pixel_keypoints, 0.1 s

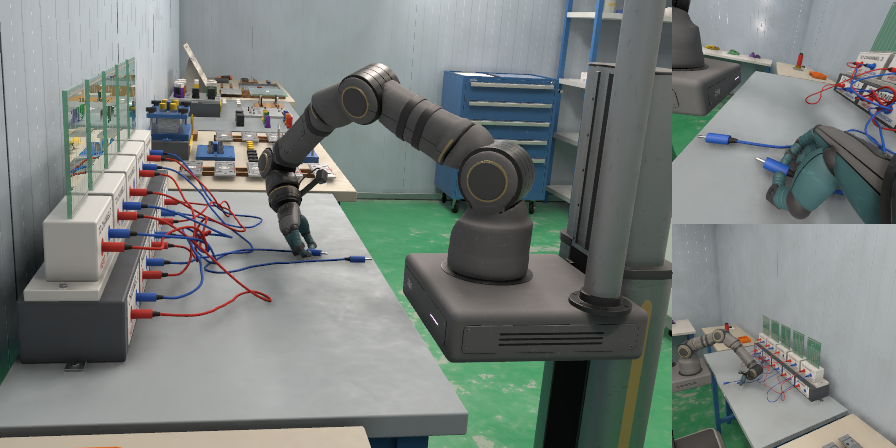R -47 63 1449, 48 87 7, -28 23 -93, 3, tips 14 27 90, 15 48 91, 5 37 58. Base. Camera 439, 5 -96 -26

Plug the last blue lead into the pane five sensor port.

R444466500476546498473549502t500503499i500497498m500500498 B500500500
